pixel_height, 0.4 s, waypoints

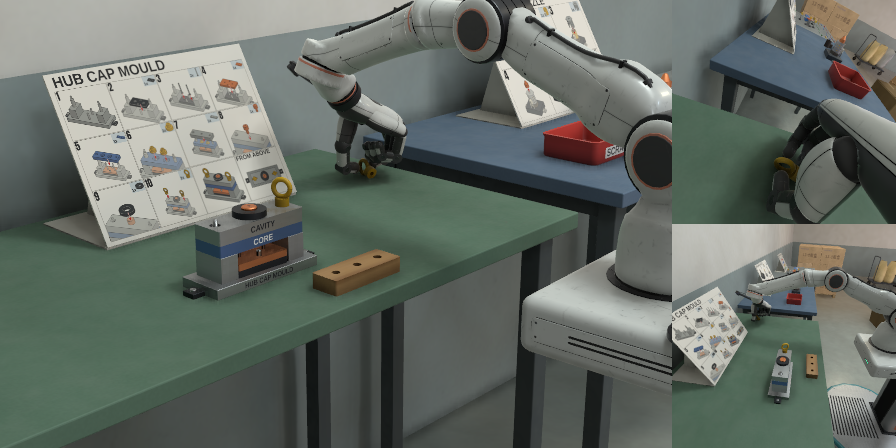R 50 601 2118, -9 98 19, 83 -4 56, 10, tips 25 44 155, 25 89 157, 9 62 105, -14 57 94, -30 55 85. Base. Camera 608, 0 32 95, 100 1 0

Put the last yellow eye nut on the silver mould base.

R363171007500500500491t500505500i501492500m500500500r500500500l501500500 B500500500
